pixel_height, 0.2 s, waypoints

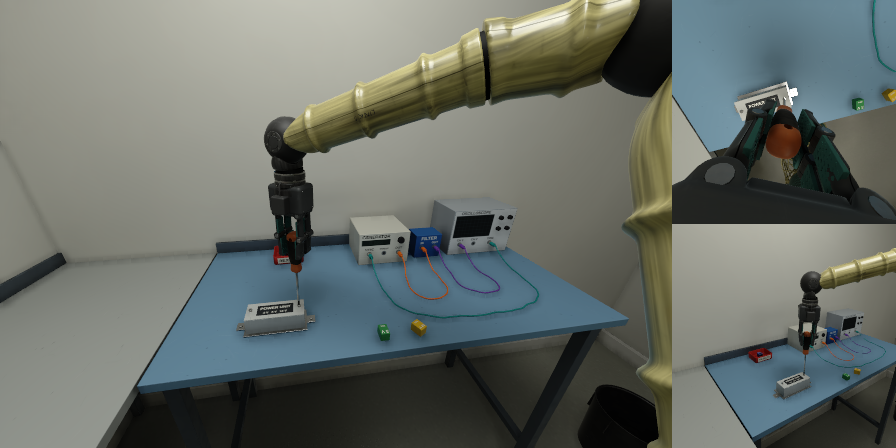R -95 261 490, 0 100 0, 91 0 -42, 31. Base. Camera 483, 0 39 92, 100 0 0

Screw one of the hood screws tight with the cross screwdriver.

R295246218500554500491 B500500500
